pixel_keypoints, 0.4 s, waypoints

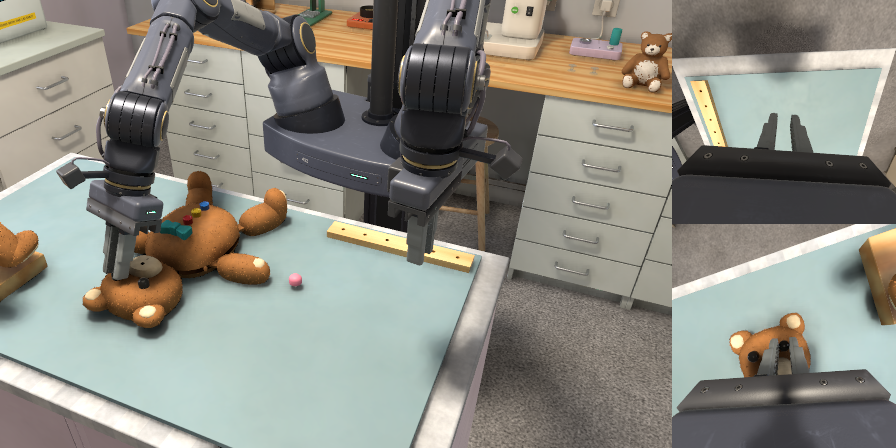R -327 65 870, -23 94 26, -80 -33 49, 14. L 107 31 743, 0 83 56, -52 48 -71, 18. Base. Camera 625, 0 -83 -56

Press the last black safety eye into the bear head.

R294459507287576512279569503 L591409500577546500589523500 B500500500
